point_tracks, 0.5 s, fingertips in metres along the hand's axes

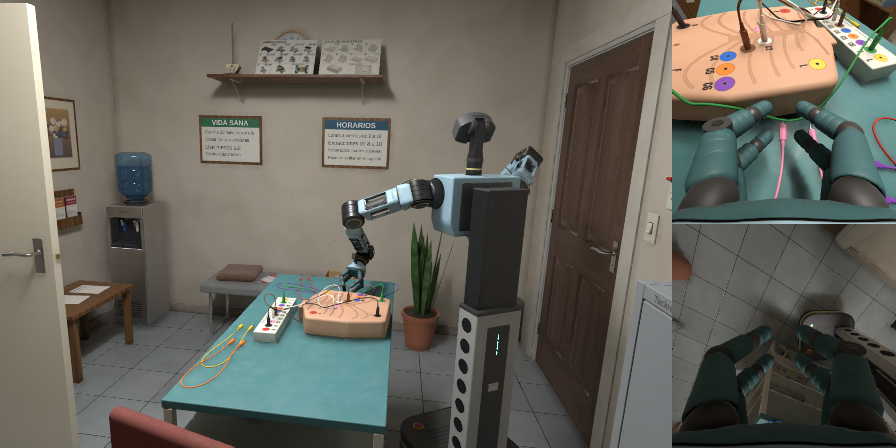R 718 102 2190, 7 97 21, 36 17 -92, 24, tips 18 -20 131, 19 20 131, -19 20 131, -19 -20 131. L 53 271 1849, -37 65 -66, -90 -10 42, 23, tips 19 20 131, 19 -20 132, -19 -20 131, -19 20 131. Base. Camera 693, 2 -98 -19
0: (476.4, 220.0, 2.165)
1: (473.7, 242.2, 2.210)
2: (479.4, 244.1, 2.170)
3 thumb: (0.018, -0.020, 0.131)
4 index: (0.019, 0.020, 0.131)
5 middle: (-0.019, 0.020, 0.131)
6 ring: (-0.019, -0.020, 0.131)
10: (356.9, 266.1, 1.928)
11: (342.8, 285.5, 1.858)
12: (352.1, 287.1, 1.840)
13 thumb: (0.019, 0.020, 0.131)
14 index: (0.019, -0.020, 0.132)
15 middle: (-0.019, -0.020, 0.131)
16 ring: (-0.019, 0.020, 0.131)
base: (0.000, 0.000, 0.000)

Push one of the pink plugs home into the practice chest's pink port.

0: (476.3, 220.1, 2.165)
1: (473.7, 242.3, 2.210)
2: (479.3, 244.1, 2.170)
10: (356.7, 270.0, 1.928)
11: (342.4, 289.2, 1.857)
12: (351.7, 290.9, 1.839)
14 index: (0.019, -0.020, 0.131)
